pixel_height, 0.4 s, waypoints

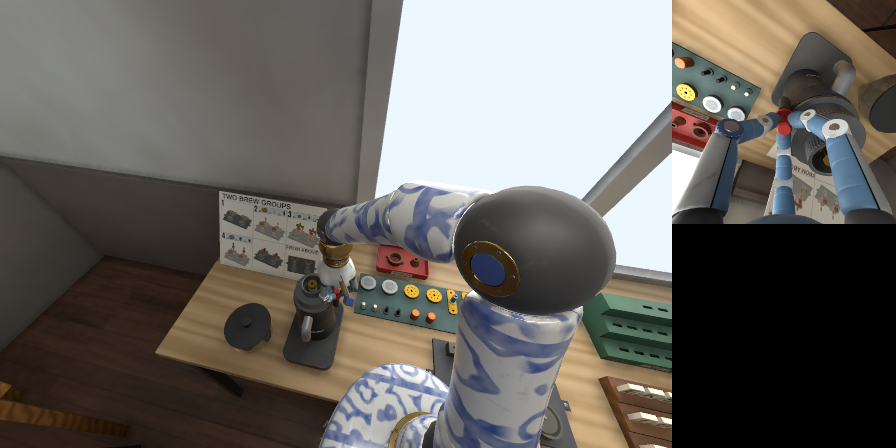R 1 601 335, 1 100 1, -98 1 22, 11, tips 0 -13 146, 12 7 146, -11 6 146. Base. Camera 845, 0 71 70, 100 0 0

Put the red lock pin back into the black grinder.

R335292236500500500501t500521488i475484481m527486480
